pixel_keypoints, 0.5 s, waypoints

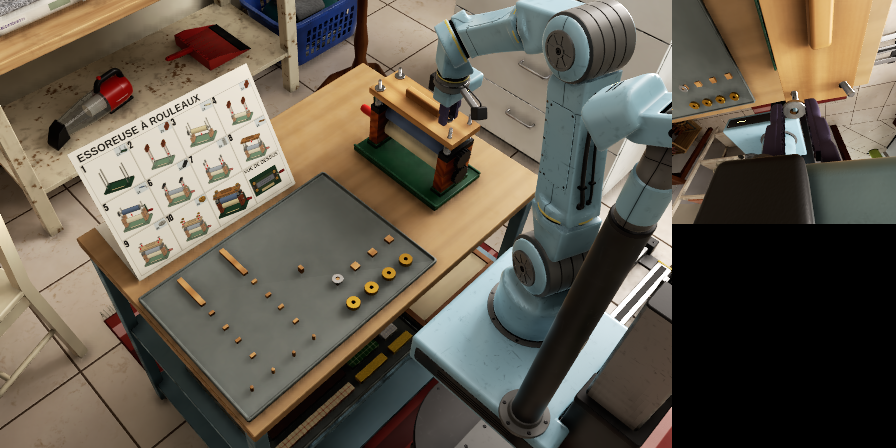R 224 -217 1362, -1 62 78, 74 -52 42, 21. Base. Camera 1168, 0 -62 -78

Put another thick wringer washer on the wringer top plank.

R616273503603346506611339499
